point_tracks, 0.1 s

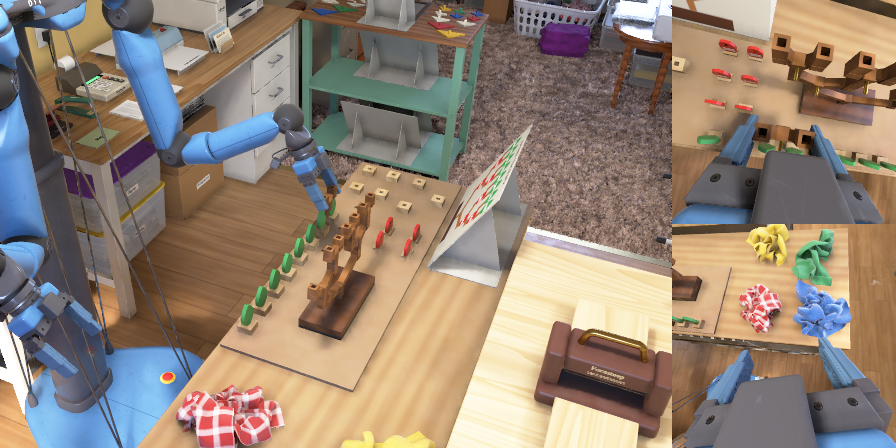R -453 221 1271, 60 70 39, -14 58 -80, 94. L -19 -67 1809, 43 84 35, -39 51 -77, 71. Base. Camera 1204, 3 -81 -59
0: (27.4, 303.4, 1.224)
1: (92.8, 325.3, 1.317)
2: (65.2, 371.5, 1.225)
10: (306.4, 155.3, 1.768)
11: (320.0, 205.6, 1.774)
12: (334.3, 188.0, 1.844)
base: (0.000, 0.000, 0.000)

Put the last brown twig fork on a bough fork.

0: (27.7, 303.3, 1.224)
1: (93.0, 325.2, 1.317)
2: (65.5, 371.3, 1.226)
10: (300.5, 155.6, 1.722)
11: (315.1, 206.3, 1.731)
12: (328.7, 190.4, 1.793)
